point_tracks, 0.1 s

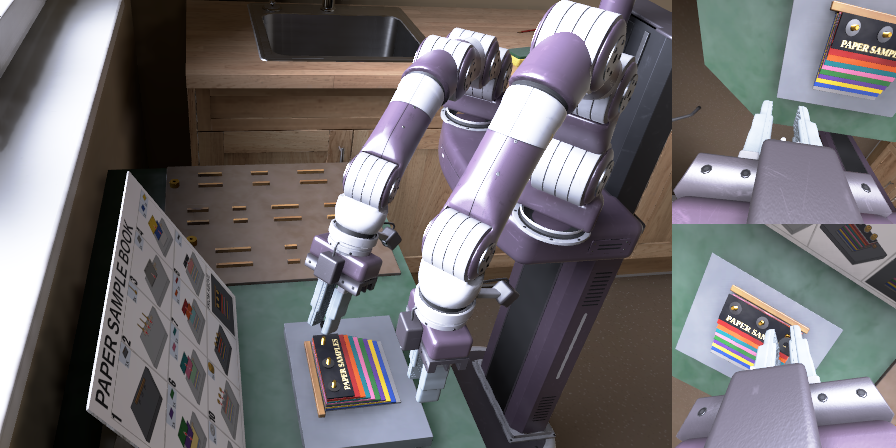R -17 142 909, -29 90 33, -77 -43 47, 16. L 113 203 796, -8 81 58, -19 -59 79, 28. Base. Camera 1555, 8 -81 -59
0: (347.5, 247.4, 0.869)
1: (332.6, 325.6, 0.901)
2: (313.9, 313.3, 0.918)
10: (440.0, 313.0, 0.726)
11: (417.5, 366.1, 0.815)
12: (428.6, 395.2, 0.778)
base: (0.000, 0.000, 0.000)

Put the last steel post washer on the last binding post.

0: (346.7, 249.5, 0.871)
1: (330.8, 327.0, 0.902)
2: (314.1, 316.0, 0.918)
10: (440.0, 312.7, 0.727)
11: (417.5, 365.8, 0.815)
12: (428.6, 394.9, 0.778)
